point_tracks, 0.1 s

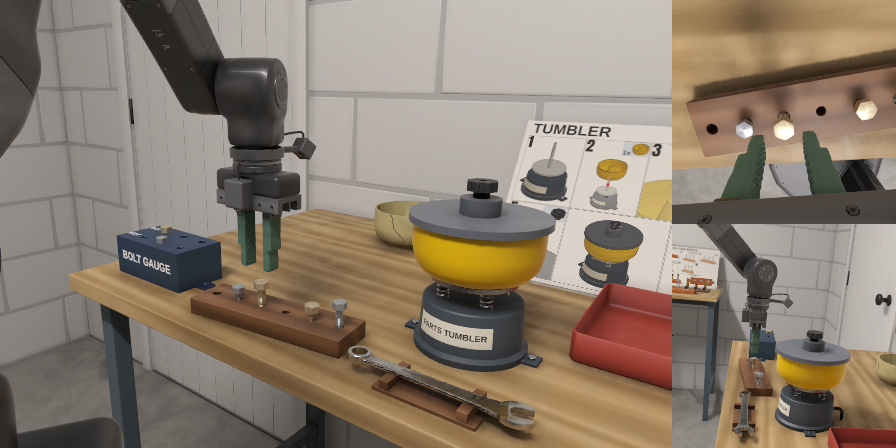R -104 47 707, -1 97 25, 81 16 -57, 31. Base. Camera 318, 1 -97 -25
0: (256.6, 169.7, 0.677)
1: (245.4, 253.6, 0.722)
2: (272.5, 260.9, 0.693)
base: (0.000, 0.000, 0.000)

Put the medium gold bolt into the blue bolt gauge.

0: (257.3, 177.5, 0.680)
1: (246.1, 260.6, 0.725)
2: (273.1, 268.2, 0.696)
